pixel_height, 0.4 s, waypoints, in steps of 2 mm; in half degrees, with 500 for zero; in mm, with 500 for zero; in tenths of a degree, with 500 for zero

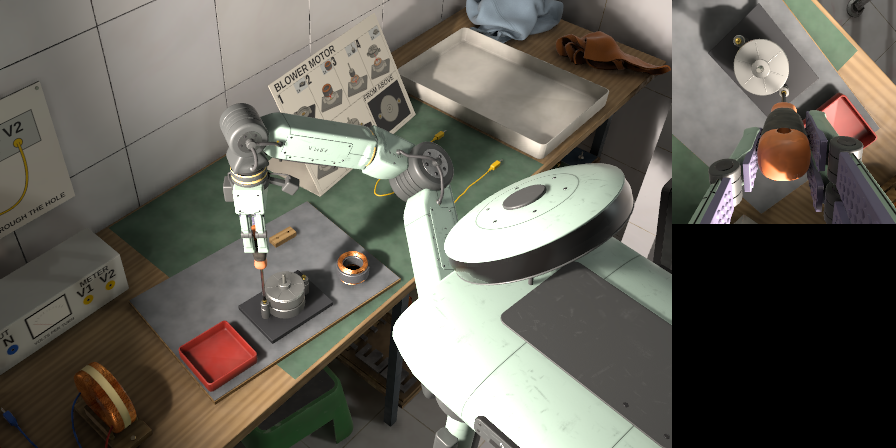R -147 1039 1034, 2 100 -1, -1 -1 -100, 31. Base. Camera 2148, 0 70 72, 100 0 0

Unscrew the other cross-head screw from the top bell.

R257234556501596500491
